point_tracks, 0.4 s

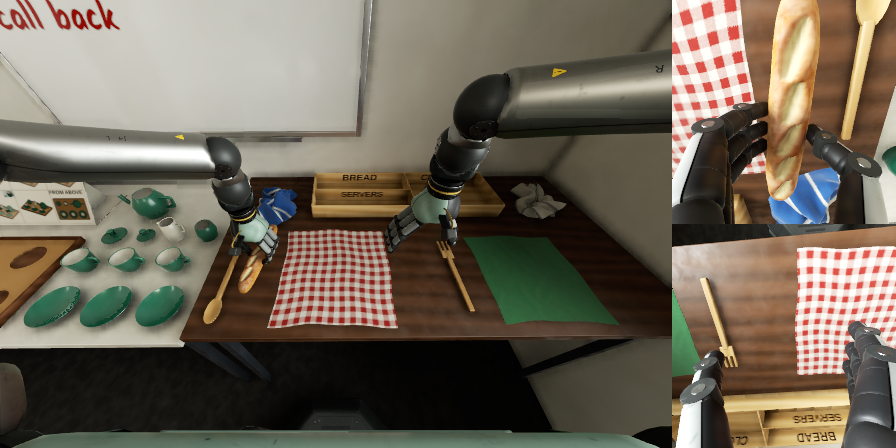R 201 38 531, -1 70 72, -100 0 -1, 126, tips 0 -75 145, 23 74 147, 0 74 147, -23 74 147. L -221 83 646, 0 70 72, -99 -11 11, 36, tips 0 31 145, 23 -22 146, 0 -23 147, -23 -24 147. Base. Head 0 46. Camera 614, 0 -69 -72
0: (436.6, 200.2, 0.445)
1: (450.3, 239.1, 0.532)
2: (389.0, 239.2, 0.530)
3: (0.000, -0.075, 0.145)
4: (0.023, 0.074, 0.147)
5: (0.000, 0.074, 0.147)
6: (-0.023, 0.074, 0.147)
10: (246.5, 222.7, 0.560)
11: (249.2, 250.5, 0.649)
12: (267.7, 252.9, 0.643)
13: (0.000, 0.031, 0.145)
14: (0.023, -0.022, 0.146)
15: (0.000, -0.023, 0.147)
16: (-0.023, -0.024, 0.147)
base: (0.000, 0.000, 0.000)
head: (0.000, 0.799)

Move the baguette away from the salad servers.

0: (436.7, 200.2, 0.445)
1: (450.4, 239.1, 0.532)
2: (389.0, 239.2, 0.530)
10: (262.6, 217.8, 0.554)
11: (266.6, 245.1, 0.647)
12: (278.6, 249.9, 0.635)
13: (0.000, 0.019, 0.142)
14: (0.023, -0.017, 0.145)
15: (0.000, -0.018, 0.145)
16: (-0.023, -0.018, 0.145)
